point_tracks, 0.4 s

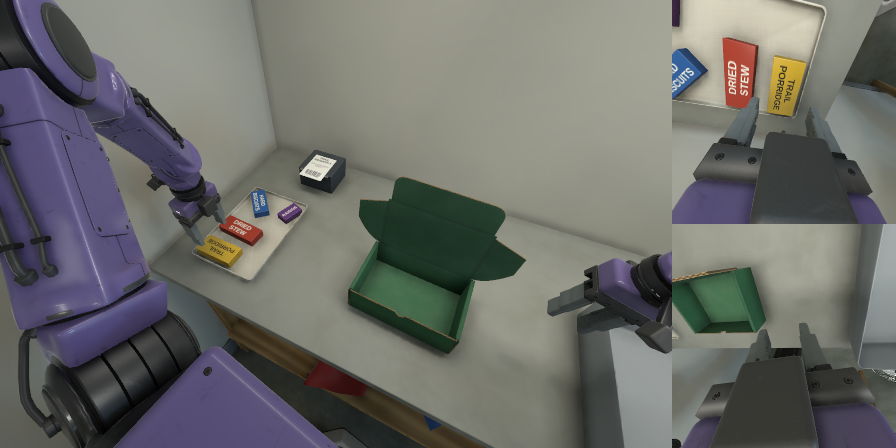R 388 150 483, -23 55 81, 85 51 -11, 42. L -315 13 729, 0 66 75, -44 67 -60, 67. Base. Head 34 49. Camera 662, 0 -66 -75
0: (649.3, 287.4, 0.386)
1: (552.2, 303.8, 0.486)
2: (587.7, 324.5, 0.479)
10: (190.8, 192.6, 0.639)
11: (195.7, 240.6, 0.703)
12: (220.2, 216.7, 0.755)
base: (0.000, 0.000, 0.000)
head: (0.597, 0.849)

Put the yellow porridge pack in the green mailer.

0: (649.2, 287.3, 0.386)
1: (552.2, 304.1, 0.486)
2: (587.8, 324.7, 0.479)
10: (195.1, 201.1, 0.658)
11: (199.4, 247.1, 0.722)
12: (223.1, 223.4, 0.774)
head: (0.595, 0.849)
